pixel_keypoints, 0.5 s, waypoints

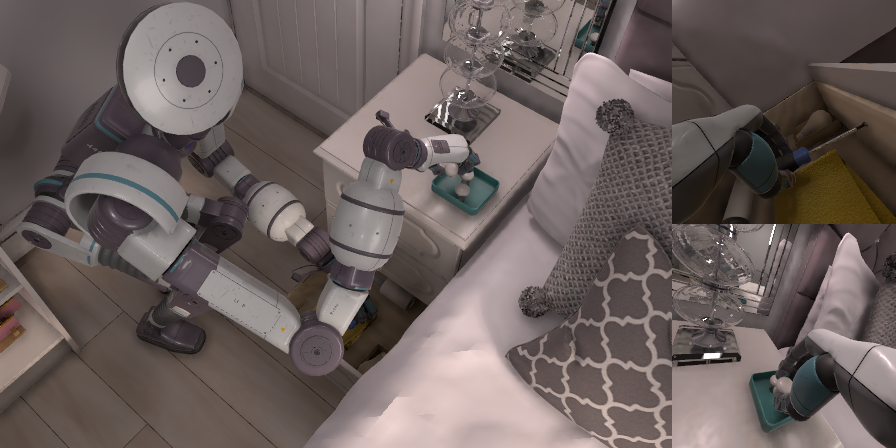R 266 -130 1624, 23 34 91, 95 -26 -14, 22, tips 22 37 153, 34 78 154, 9 80 154. L 65 263 2036, 22 68 69, -75 -33 57, 25, tips 21 -34 153, 33 -78 154, 9 -80 154. Base. Camera 2018, -3 -57 -82

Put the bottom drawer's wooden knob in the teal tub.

R608390512607426511618421512t502524492i498489496m500486494 L512595500517630498525636502t505461485i498517494m499517493 B500500500
